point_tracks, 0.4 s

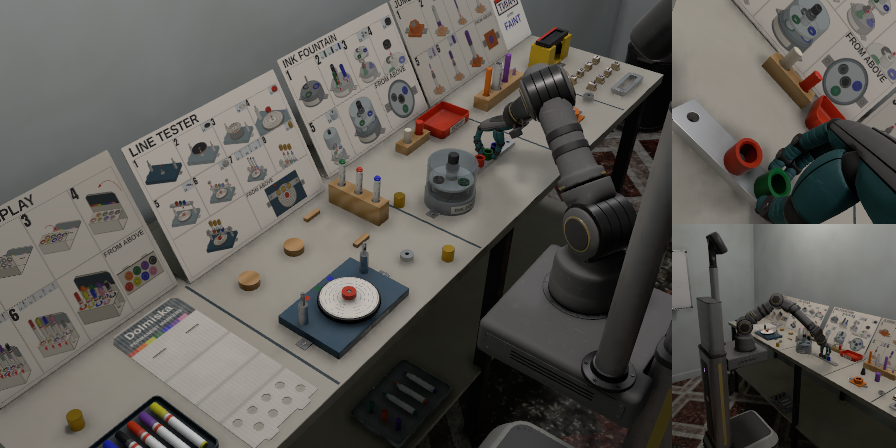R 370 -174 1910, 1 78 62, -76 -40 51, 20, tips 13 22 104, 20 55 105, 5 55 105. Base. Camera 1920, -1 -78 -62
0: (492.7, 108.4, 1.835)
1: (494.1, 154.4, 1.899)
2: (479.9, 148.5, 1.920)
3: (0.013, 0.022, 0.104)
4: (0.020, 0.055, 0.105)
5: (0.005, 0.055, 0.105)
base: (0.000, 0.000, 0.000)

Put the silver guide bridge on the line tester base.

0: (492.7, 108.5, 1.835)
1: (491.0, 153.2, 1.904)
2: (482.9, 149.9, 1.916)
3: (0.014, 0.036, 0.100)
4: (0.019, 0.049, 0.103)
5: (0.005, 0.047, 0.103)
